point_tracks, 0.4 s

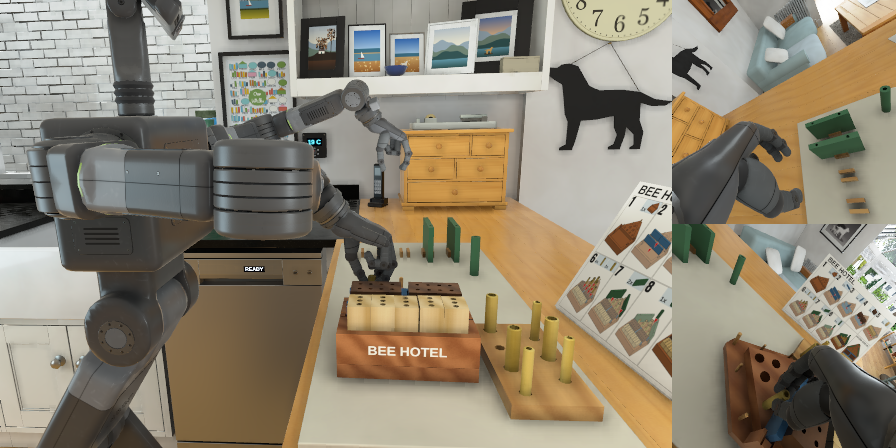R 63 98 824, 9 96 26, 98 -13 12, 6, tips 15 35 124, 21 56 126, 4 56 125, -10 40 66, -21 39 60. L 162 -165 1292, 3 97 23, -96 9 -25, 44, tips 15 -17 125, 24 -76 126, 6 -76 125, -10 -40 67, -21 -39 60. Base. Camera 404, -2 -97 -23
0: (364.9, 213.2, 0.792)
1: (363.0, 278.5, 0.822)
2: (377.0, 276.4, 0.825)
3: (0.015, 0.035, 0.124)
4: (0.021, 0.056, 0.126)
5: (0.004, 0.056, 0.125)
6: (-0.010, 0.040, 0.066)
7: (-0.021, 0.039, 0.060)
10: (392.2, 121.4, 1.265)
11: (381.6, 165.4, 1.284)
12: (402.7, 164.2, 1.300)
13: (0.015, -0.017, 0.125)
14: (0.024, -0.076, 0.126)
15: (0.006, -0.076, 0.125)
16: (-0.010, -0.040, 0.067)
17: (-0.021, -0.039, 0.060)
base: (0.000, 0.000, 0.000)

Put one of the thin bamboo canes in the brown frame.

0: (364.8, 213.9, 0.792)
1: (363.4, 279.1, 0.822)
2: (376.3, 277.2, 0.825)
3: (0.014, 0.036, 0.125)
6: (-0.009, 0.040, 0.066)
7: (-0.022, 0.039, 0.060)
10: (392.3, 121.4, 1.265)
11: (381.7, 165.5, 1.284)
12: (402.7, 164.2, 1.300)
14: (0.023, -0.076, 0.126)
15: (0.006, -0.077, 0.126)
17: (-0.022, -0.039, 0.060)
